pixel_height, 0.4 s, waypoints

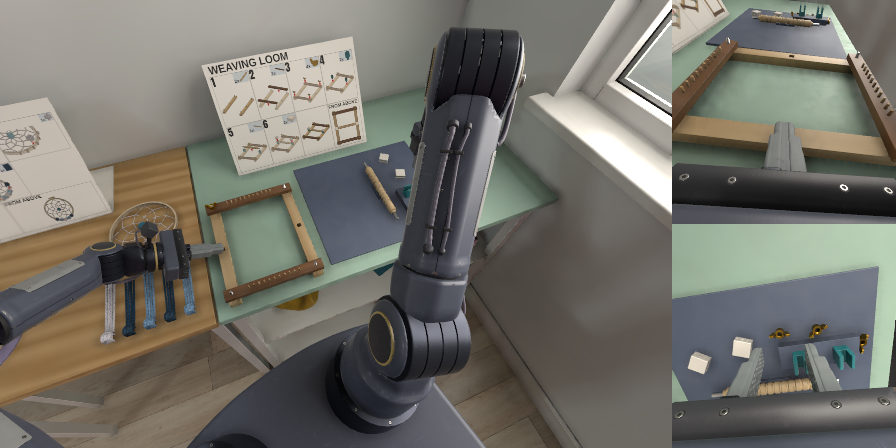R 227 614 587, 0 100 0, 29 0 -96, 44. L -292 672 381, 83 41 38, 42 0 -91, 0. Base. Head -35 56. Camera 703, 0 83 56, 100 0 0

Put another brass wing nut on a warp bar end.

R419171080500499500500 L217252016498499504500 B500500500 E500500
